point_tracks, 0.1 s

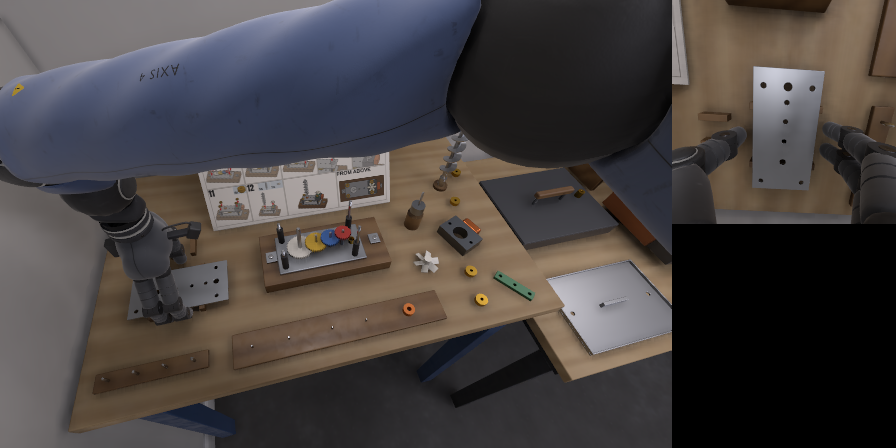R -299 112 594, -3 61 79, 24 78 -58, 98, tips 0 -61 177, 15 60 178, -15 60 178. Base. Camera 588, 4 -60 -80
0: (148.8, 247.6, 0.498)
1: (178.1, 256.0, 0.628)
2: (175.0, 311.5, 0.560)
3: (0.000, -0.061, 0.177)
4: (0.015, 0.060, 0.178)
5: (-0.015, 0.060, 0.178)
base: (0.000, 0.000, 0.000)

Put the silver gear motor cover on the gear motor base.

0: (150.3, 250.3, 0.504)
1: (178.9, 257.8, 0.634)
2: (176.0, 313.4, 0.565)
